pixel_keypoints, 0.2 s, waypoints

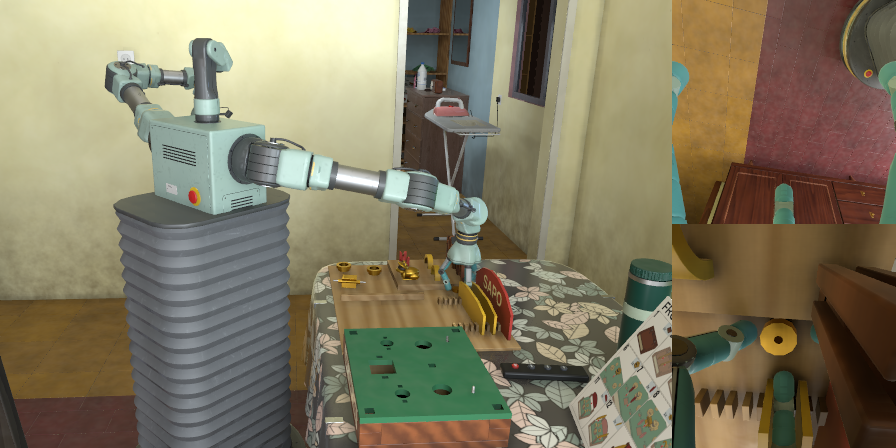R 363 190 1763, -5 93 35, 92 18 -34, 47, tips 0 -32 146, 27 16 147, -27 15 146. L -471 -278 2158, -1 95 30, 73 22 -65, 142, tips 0 82 147, 71 -41 147, -71 -41 147. Base. Camera 737, 1 -95 -30

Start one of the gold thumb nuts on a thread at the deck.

R627539500611592500631598501t500502500i498499500m501499500 L368333500383388500356379500 B500500500
